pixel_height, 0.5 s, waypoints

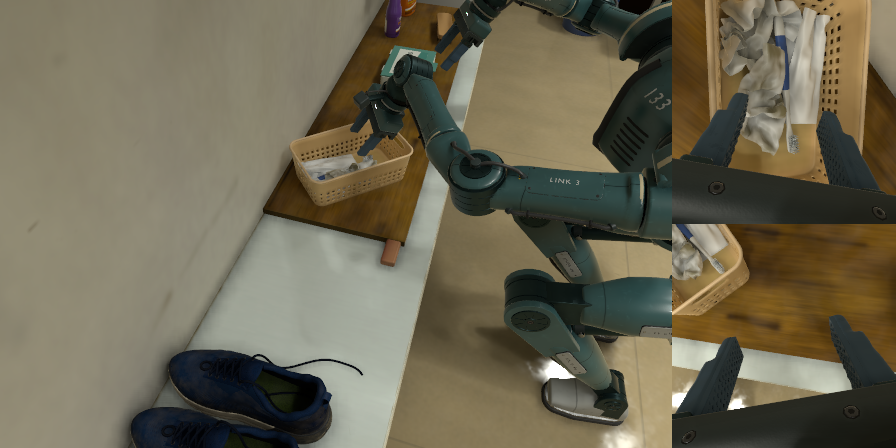R 261 616 1123, -54 84 -1, -4 -1 100, 70. L 57 706 915, -46 88 14, -22 -27 94, 56. Camera 842, 0 73 68, 100 0 0

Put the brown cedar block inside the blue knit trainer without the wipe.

R443055226 L368157129486566497500
